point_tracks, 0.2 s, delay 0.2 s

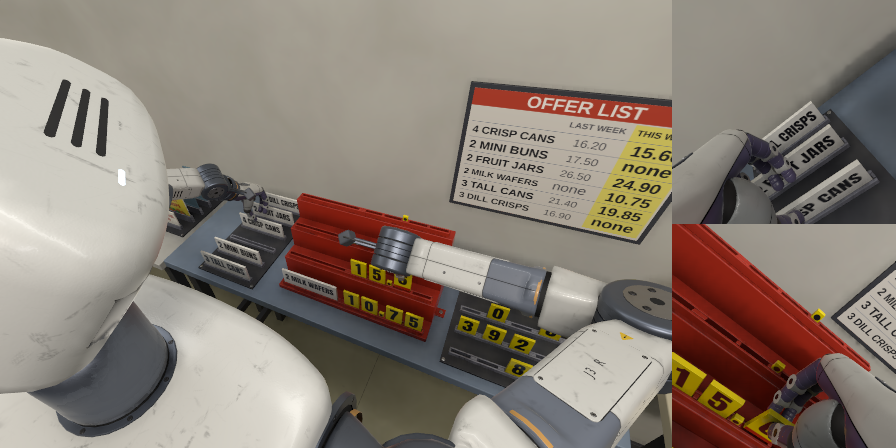R 150 108 789, 10 70 71, 43 -67 61, 3, tips 15 38 125, 24 55 126, 6 55 126, -10 41 60, -21 40 54. L -239 -32 1078, 9 71 70, -44 66 -61, 26, tips 15 -27 124, 24 -68 125, 6 -68 125, -10 -40 66, -21 -39 60. Base. Camera 1571, -8 -73 -67
0: (403.8, 235.0, 0.705)
1: (400.0, 274.8, 0.782)
2: (403.2, 267.3, 0.796)
3: (0.015, 0.038, 0.125)
4: (0.024, 0.055, 0.126)
5: (0.006, 0.055, 0.126)
6: (-0.010, 0.041, 0.060)
7: (-0.021, 0.040, 0.054)
10: (247.0, 181.6, 0.994)
11: (252.9, 217.3, 1.064)
12: (261.6, 207.8, 1.092)
13: (0.015, -0.027, 0.124)
14: (0.024, -0.068, 0.125)
15: (0.006, -0.068, 0.125)
16: (-0.010, -0.040, 0.066)
17: (-0.021, -0.039, 0.060)
base: (0.000, 0.000, 0.000)

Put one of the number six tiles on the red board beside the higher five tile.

0: (403.2, 238.6, 0.713)
1: (399.7, 277.3, 0.792)
2: (402.5, 270.7, 0.804)
3: (0.015, 0.044, 0.123)
4: (0.023, 0.053, 0.125)
5: (0.006, 0.053, 0.124)
6: (-0.010, 0.041, 0.059)
13: (0.015, -0.026, 0.124)
16: (-0.010, -0.040, 0.065)
